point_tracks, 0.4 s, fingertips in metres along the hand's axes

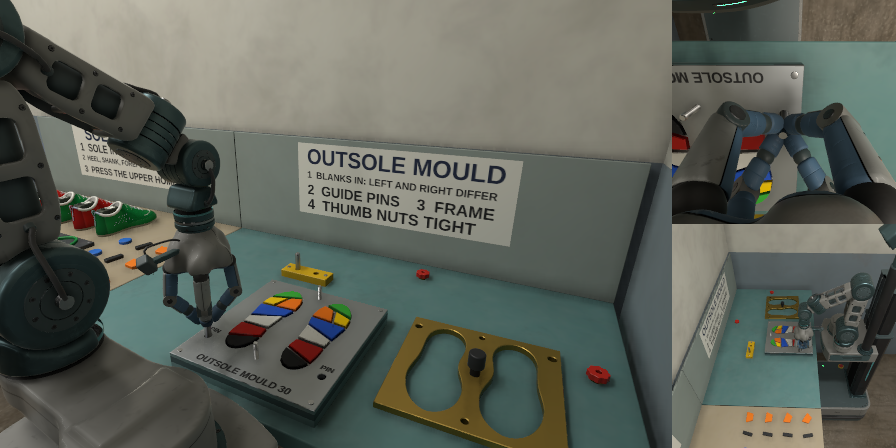R -220 154 688, 0 94 34, -31 -32 89, 5, tips 0 -13 154, 12 0 154, 0 11 153, -12 0 154. Base. Camera 450, 0 -94 -34
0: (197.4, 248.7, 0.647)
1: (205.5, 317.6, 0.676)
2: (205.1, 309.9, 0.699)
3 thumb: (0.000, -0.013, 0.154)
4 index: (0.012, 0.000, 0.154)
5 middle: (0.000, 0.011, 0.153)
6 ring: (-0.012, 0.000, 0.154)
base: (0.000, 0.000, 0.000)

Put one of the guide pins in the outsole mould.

0: (198.6, 258.2, 0.653)
1: (206.5, 325.3, 0.685)
2: (206.2, 319.0, 0.702)
3 thumb: (0.000, 0.011, 0.138)
4 index: (-0.024, 0.000, 0.124)
5 middle: (0.000, -0.024, 0.124)
6 ring: (0.024, 0.000, 0.124)
